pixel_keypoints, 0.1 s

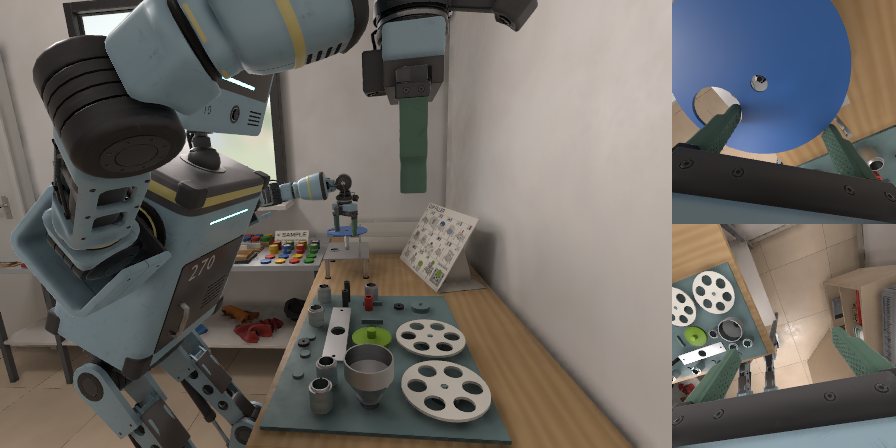R 75 -50 330, 5 98 21, -20 21 -96, 110. L 41 32 1409, 5 98 21, 64 13 -75, 98. Base. Camera 517, -4 -98 -21

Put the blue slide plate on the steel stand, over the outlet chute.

R574226498 L507470503517514507501509499 B500500500
